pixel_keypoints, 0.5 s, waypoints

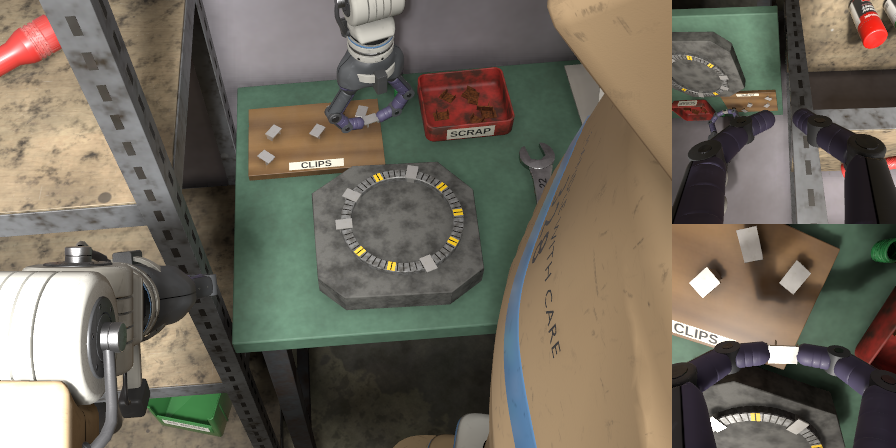R 50 -144 1111, 4 55 83, 93 -32 18, 18, tips 0 -18 130, 0 17 130. L -154 56 702, 1 -1 100, -100 9 1, 14, tips 0 15 146, 0 -15 147. Base. Camera 896, -6 -55 -83

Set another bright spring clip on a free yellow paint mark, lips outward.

R541337417535434424546418427t500503499i500494498 L295612500310594500352588500t500500500i500500500 B500500500
